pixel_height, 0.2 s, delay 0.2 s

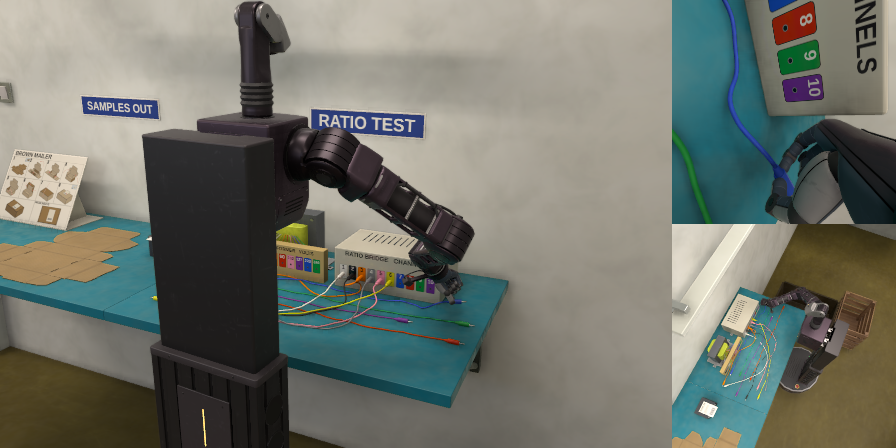R 324 691 1497, 51 83 -22, 21 13 97, 2, tips 15 28 90, 17 47 93, 5 38 53, -8 35 48, -18 34 43. Base. Camera 724, 0 30 95, 100 0 0

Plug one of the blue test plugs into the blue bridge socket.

R438298042493466501498t501506497i501494496m500500500r499501499l500500500 B500500500
